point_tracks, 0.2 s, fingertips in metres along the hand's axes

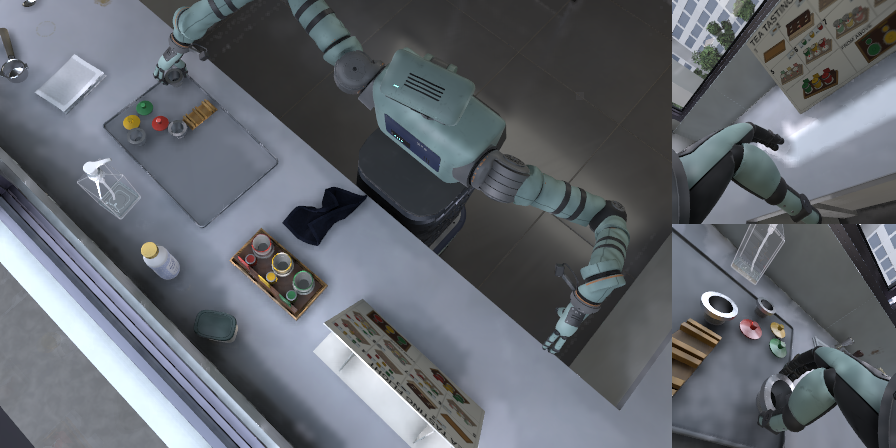R -481 -436 1652, -2 34 94, -90 41 -17, 47, tips 13 9 105, 17 68 105, 3 70 105. L 523 252 1336, -2 34 94, 40 -86 32, 81, tips 13 10 103, 18 -89 104, 3 -89 105. Base. Camera 1479, 2 -34 -94
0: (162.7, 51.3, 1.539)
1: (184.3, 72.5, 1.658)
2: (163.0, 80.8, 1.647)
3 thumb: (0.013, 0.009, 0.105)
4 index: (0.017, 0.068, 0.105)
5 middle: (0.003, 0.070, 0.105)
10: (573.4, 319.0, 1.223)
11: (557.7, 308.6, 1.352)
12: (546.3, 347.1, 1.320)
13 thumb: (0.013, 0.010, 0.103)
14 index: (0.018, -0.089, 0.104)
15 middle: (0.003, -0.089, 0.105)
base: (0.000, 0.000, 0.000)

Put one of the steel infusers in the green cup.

0: (167.8, 58.6, 1.512)
1: (187.1, 80.4, 1.629)
2: (170.3, 87.1, 1.621)
3 thumb: (0.014, 0.021, 0.104)
4 index: (0.017, 0.061, 0.104)
5 middle: (0.003, 0.066, 0.104)
10: (573.6, 319.3, 1.223)
11: (557.8, 308.8, 1.352)
12: (546.4, 347.2, 1.320)
